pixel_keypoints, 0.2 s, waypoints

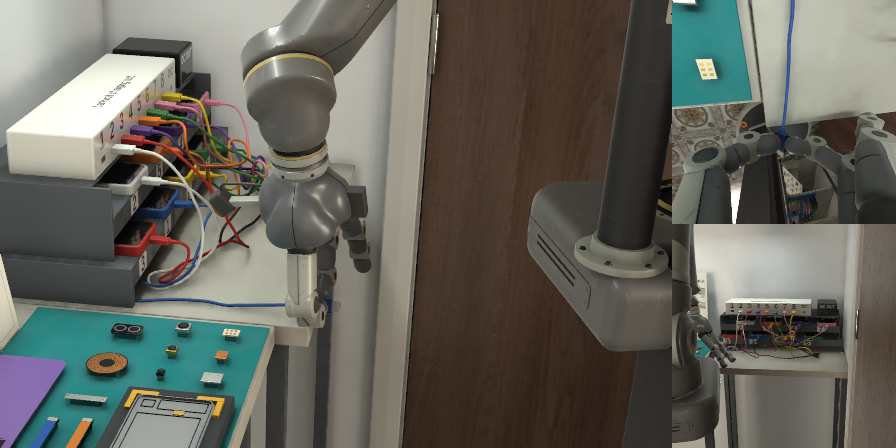R -17 91 1183, 11 84 52, 20 -54 82, 5, tips 0 -17 159, 30 104 173, 0 11 157, -30 95 176. Base. Camera 1415, 4 -92 -39

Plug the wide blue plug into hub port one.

R468478504481624502485608499t500515489i500505497m500484492r500499501 B500500500
